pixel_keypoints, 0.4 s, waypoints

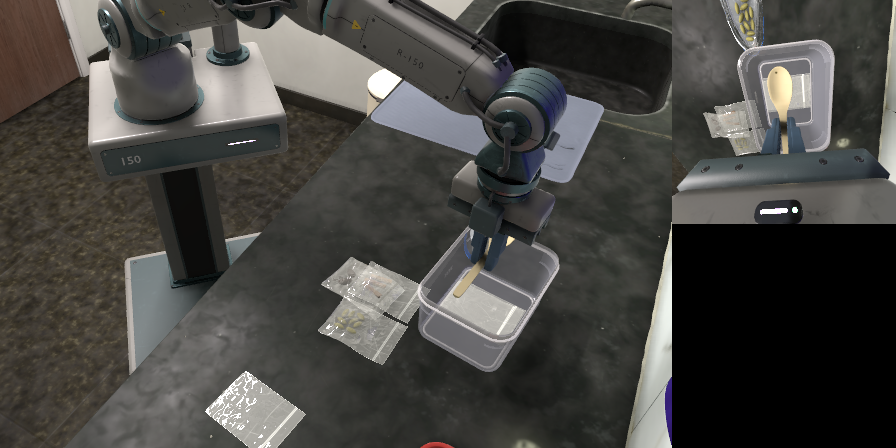R 194 43 777, -1 72 70, 79 43 -43, 9. Camera 695, 0 -72 -69

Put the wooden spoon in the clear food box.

R676445502649546499664556504
